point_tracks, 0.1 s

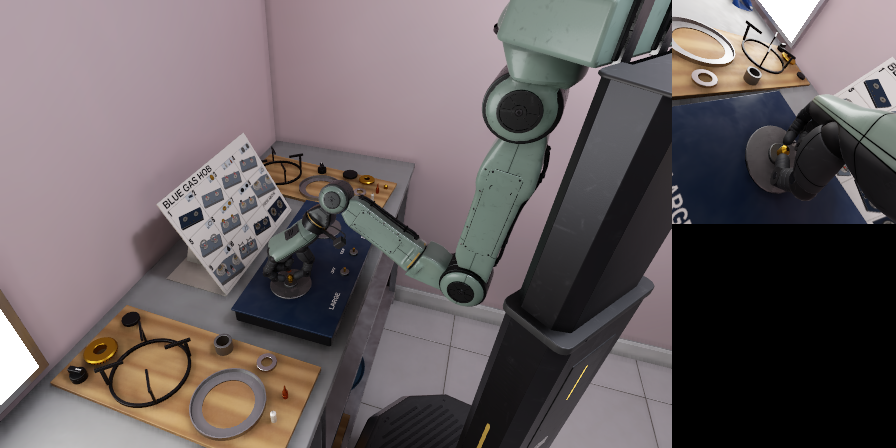R -119 142 1118, -2 78 62, -98 11 -17, 7, tips 22 37 129, 24 75 130, 8 52 89, -13 49 79. Base. Camera 865, 1 -80 -61
0: (286.2, 242.9, 1.043)
1: (293.8, 277.5, 1.120)
2: (283.3, 278.9, 1.115)
3: (0.022, 0.037, 0.129)
4: (0.024, 0.075, 0.130)
5: (0.008, 0.052, 0.089)
6: (-0.013, 0.049, 0.079)
base: (0.000, 0.000, 0.000)

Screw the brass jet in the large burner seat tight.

0: (287.1, 245.7, 1.035)
1: (295.1, 281.0, 1.110)
2: (284.4, 282.4, 1.105)
3: (0.022, 0.038, 0.129)
4: (0.023, 0.075, 0.130)
